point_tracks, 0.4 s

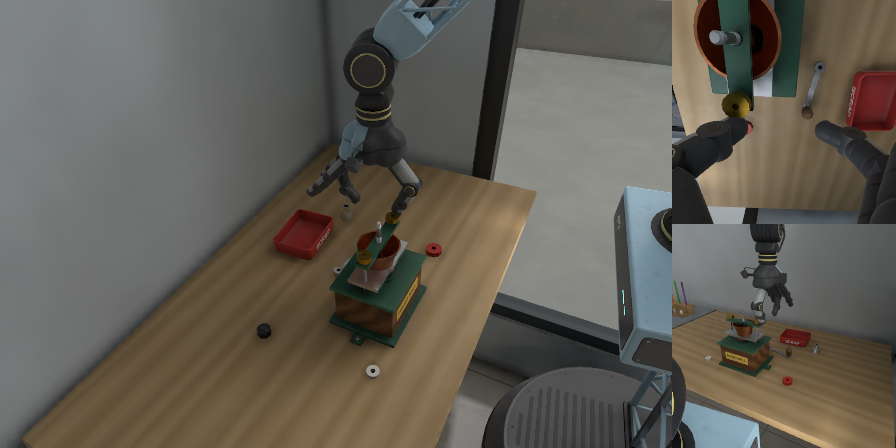R 75 -44 947, 6 77 63, -87 -27 41, 67, tips 0 -48 169, 30 122 159, 0 42 171, -30 124 157. Camera 767, -6 -77 -63
0: (373.0, 146.5, 0.871)
1: (394.4, 206.1, 0.930)
2: (353.6, 195.0, 0.965)
3: (0.000, -0.048, 0.169)
4: (0.030, 0.122, 0.159)
5: (0.000, 0.042, 0.171)
6: (-0.030, 0.124, 0.157)

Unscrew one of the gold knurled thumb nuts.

0: (359.2, 153.1, 0.857)
1: (379.8, 212.7, 0.917)
2: (342.7, 202.0, 0.949)
3: (0.000, -0.041, 0.167)
4: (0.030, 0.126, 0.155)
5: (0.000, 0.041, 0.170)
